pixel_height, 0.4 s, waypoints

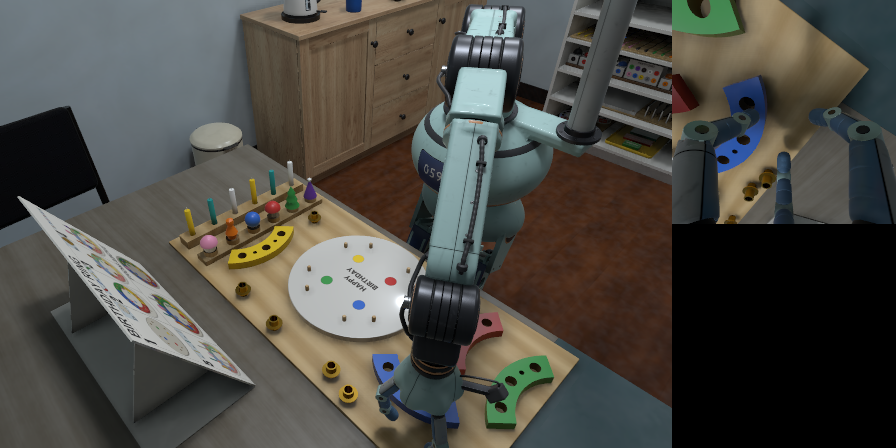R 125 691 382, 0 100 0, -73 0 -69, 65, tips 0 -40 147, 35 20 146, -35 20 146. Base. Camera 744, 0 63 78, 100 0 0

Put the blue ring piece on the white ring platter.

R407389053500497499501t500500500i500500500m500500500 B500500500
